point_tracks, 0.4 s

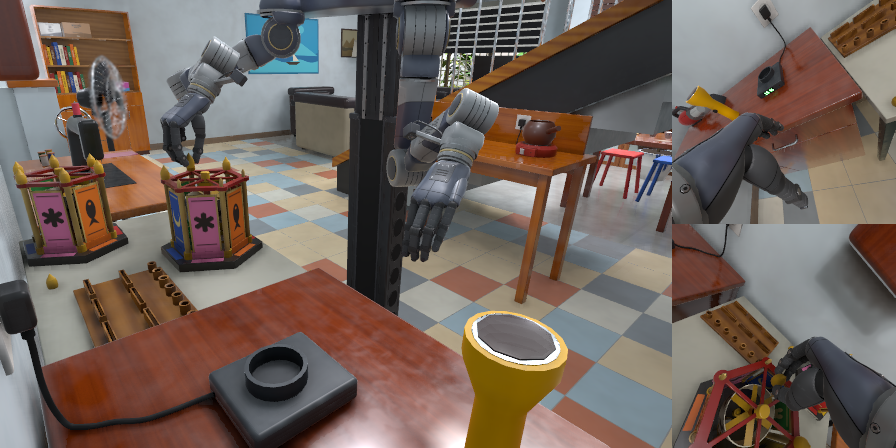R -323 -143 894, -2 93 37, -64 27 -72, 13, tips 15 32 124, 24 60 126, 6 58 125, -10 42 60, -21 41 54. L 156 27 716, -1 93 37, 60 -29 74, 96, tips 15 12 123, 21 -106 124, 4 -106 125, -13 -107 122, -28 -104 102. Base. Camera 1181, 1 -93 -37
0: (181.0, 100.7, 0.851)
1: (194.3, 156.5, 0.906)
2: (180.9, 158.8, 0.883)
3: (0.015, 0.032, 0.124)
4: (0.024, 0.060, 0.126)
5: (0.006, 0.058, 0.125)
6: (-0.010, 0.042, 0.060)
7: (-0.021, 0.041, 0.054)
10: (430.6, 171.9, 0.671)
11: (437.8, 228.7, 0.759)
12: (408.6, 249.8, 0.673)
13: (0.015, 0.012, 0.123)
14: (0.021, -0.106, 0.124)
15: (0.004, -0.106, 0.125)
16: (-0.013, -0.107, 0.122)
17: (-0.028, -0.104, 0.102)
base: (0.000, 0.000, 0.000)

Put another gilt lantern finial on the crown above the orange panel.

0: (224.8, 101.5, 0.889)
1: (233.0, 155.3, 0.940)
2: (225.8, 156.7, 0.925)
3: (0.015, 0.039, 0.123)
4: (0.023, 0.057, 0.125)
5: (0.006, 0.054, 0.124)
